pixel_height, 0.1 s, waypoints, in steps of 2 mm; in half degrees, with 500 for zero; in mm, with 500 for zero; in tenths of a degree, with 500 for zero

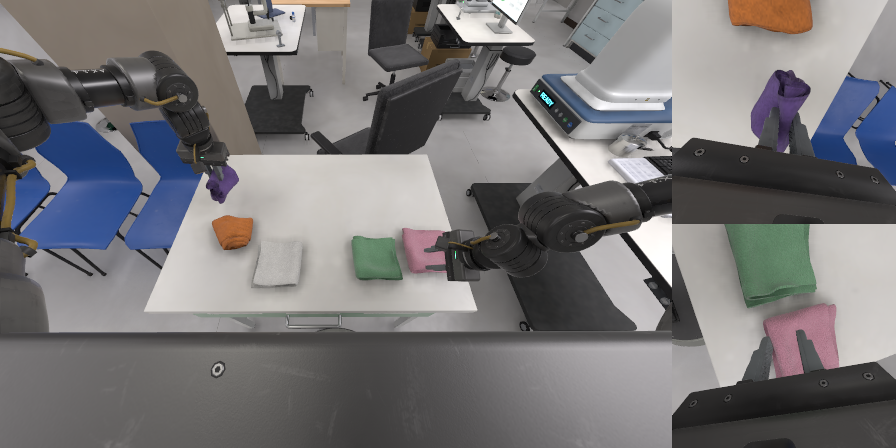R 251 551 239, -31 90 31, 0 -33 94, 34. L -367 501 491, -14 99 9, -99 -14 -4, 14. Base. Camera 1433, 0 85 53, 100 0 0

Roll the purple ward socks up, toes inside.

R430258441500500500500 L215175466500500500493
